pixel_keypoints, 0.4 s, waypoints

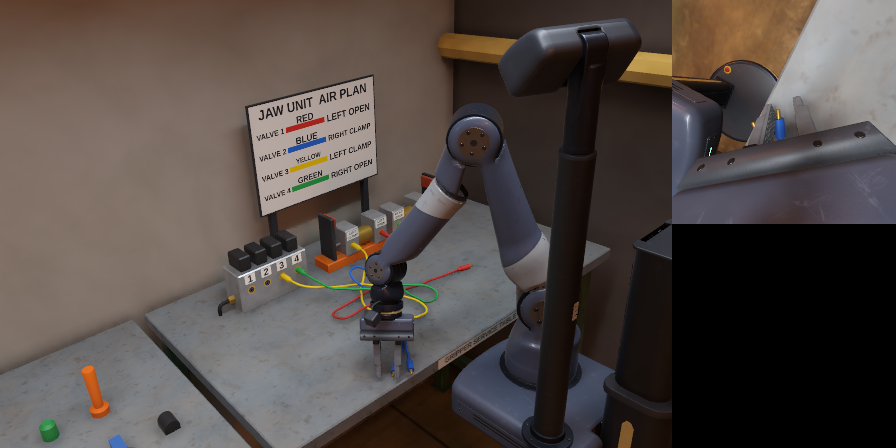R 110 312 1294, 3 99 11, -99 1 15, 28. Base. Camera 868, -7 -90 -43

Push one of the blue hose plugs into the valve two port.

R546623500559706500536704501 B500500500
